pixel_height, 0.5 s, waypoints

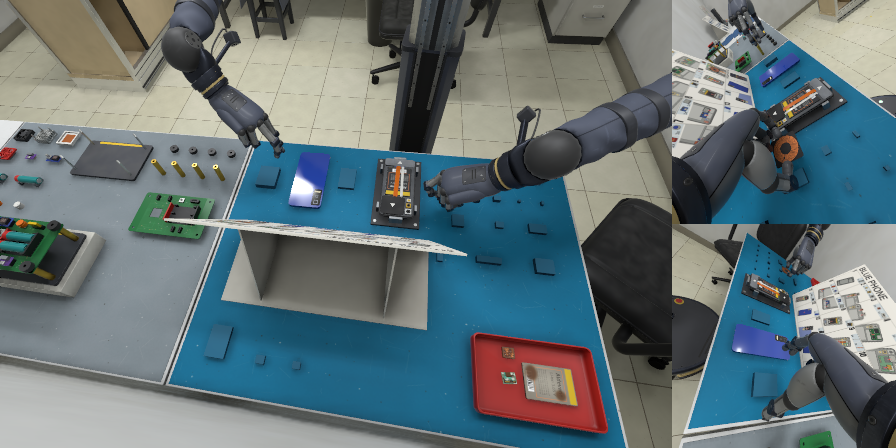R -202 536 525, 1 100 0, 84 -1 -54, 94, tips 15 -8 124, 24 101 126, 6 102 125, -10 40 66, -21 39 60. L 212 585 386, 2 99 11, 99 -1 -17, 25, tips 16 -19 107, 16 -74 108, 6 -45 63, -10 -42 57, -22 -41 51. Base. Camera 649, -5 87 49, 100 5 0

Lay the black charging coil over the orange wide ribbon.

R259141113500500500501t500499500i500500500r500500500l500500500 L405176059504498499485t500496499i501504499m500500500r500500500l500500500 B500500500
